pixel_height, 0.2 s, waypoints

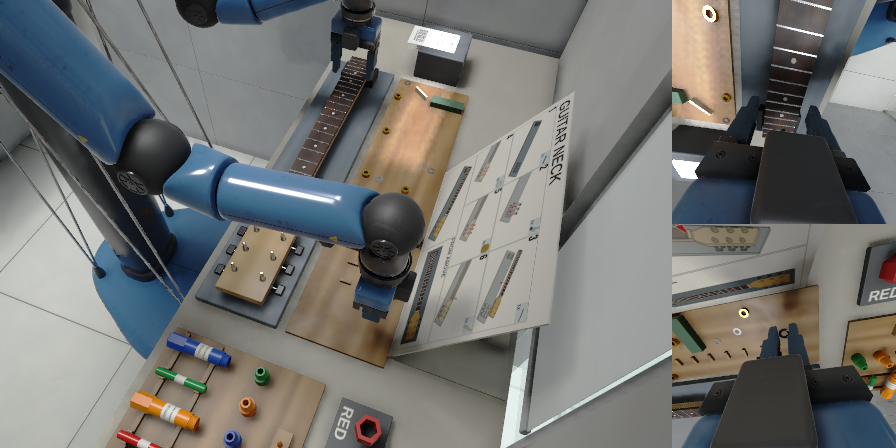R 82 670 313, 0 100 0, -35 0 -94, 15. L 61 661 887, 0 100 0, -94 0 34, 68. Base. Camera 742, 3 82 57, 100 -3 0

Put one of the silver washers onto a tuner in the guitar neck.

R349293089500500500497 L352068081 B500500500
